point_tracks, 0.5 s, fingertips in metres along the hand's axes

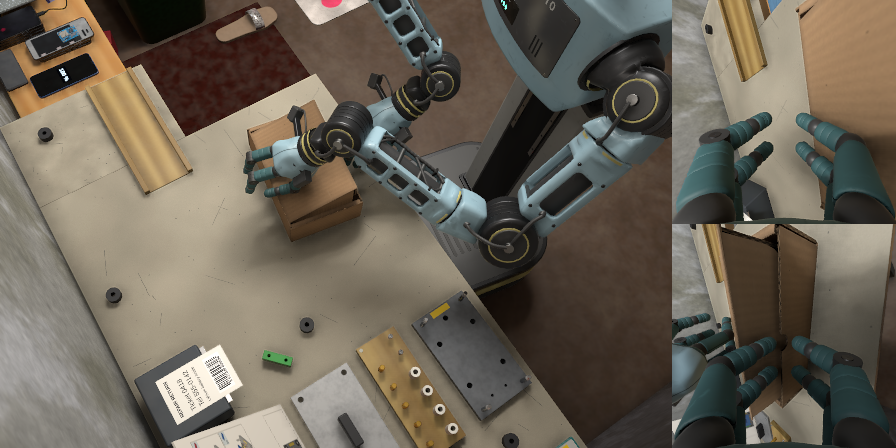R 25 -131 1185, -68 52 52, 62 2 79, 15, tips 18 -15 130, 19 16 131, -19 16 131, -19 -15 131. L -135 -77 1138, -69 32 65, 71 13 69, 24, tips 18 20 131, 19 -20 131, -19 -20 131, -19 21 131. Base. Camera 1114, 5 -39 -92
0: (395.9, 112.1, 1.123)
1: (342.7, 150.8, 1.171)
2: (354.2, 152.9, 1.199)
3 thumb: (0.018, -0.015, 0.130)
4 index: (0.019, 0.016, 0.131)
5 middle: (-0.019, 0.016, 0.131)
6 ring: (-0.019, -0.015, 0.131)
10: (303.5, 153.4, 1.060)
11: (268.5, 181.9, 1.153)
12: (248.9, 177.4, 1.123)
13 thumb: (0.018, 0.020, 0.131)
14 index: (0.019, -0.020, 0.131)
15 middle: (-0.019, -0.020, 0.131)
16 ring: (-0.019, 0.021, 0.131)
base: (0.000, 0.000, 0.000)

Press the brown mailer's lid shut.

0: (369.3, 76.8, 1.072)
1: (324.5, 121.8, 1.144)
2: (345.2, 121.1, 1.173)
3 thumb: (0.018, -0.024, 0.132)
4 index: (0.019, 0.019, 0.131)
5 middle: (-0.019, 0.019, 0.131)
6 ring: (-0.019, -0.020, 0.131)
10: (304.6, 154.1, 1.064)
11: (270.3, 182.7, 1.159)
12: (248.6, 177.6, 1.125)
13 thumb: (0.018, 0.025, 0.132)
14 index: (0.019, -0.021, 0.131)
16 ring: (-0.019, 0.021, 0.132)
